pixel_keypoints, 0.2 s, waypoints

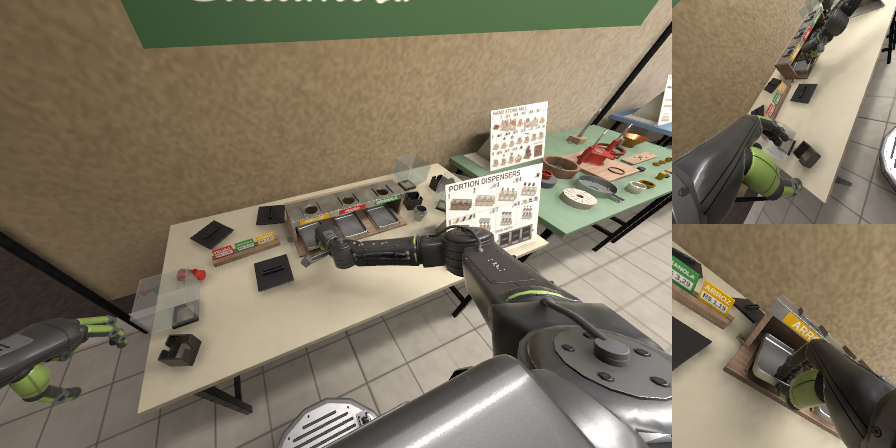R -55 73 821, -15 40 90, -34 -88 33, 0, tips 14 39 123, 23 51 125, 6 53 125, -10 43 56, -22 42 50. L -393 230 365, 0 71 71, -24 69 -69, 59, tips 15 -10 125, 24 -84 125, 6 -84 126, -10 -40 66, -22 -39 60. Base. Head -21 45. Camera 674, 0 -71 -71

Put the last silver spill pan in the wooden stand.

R487510500485534498482522503t503517494i498490496m499492496r500499500l501500500 L187671500236749505281673496t500500500i500499500m500500500r500500499l500500500 B500500500
